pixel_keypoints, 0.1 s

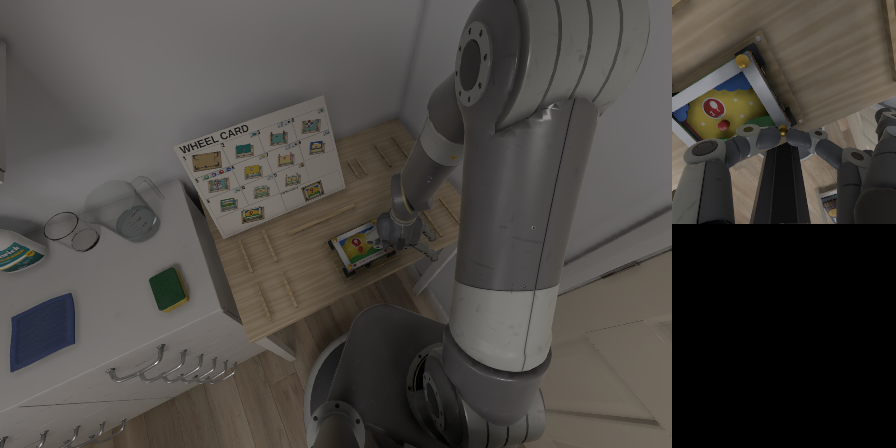R 157 62 876, 0 47 88, 100 5 -3, 5, tips 0 -16 158, 30 116 164, 0 13 160, -30 116 164. Base. Head 20 62. Camera 860, 0 -47 -88

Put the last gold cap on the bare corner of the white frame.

R561504506551532505557533505t500501499i500500500m500498499r500500500 B500500500
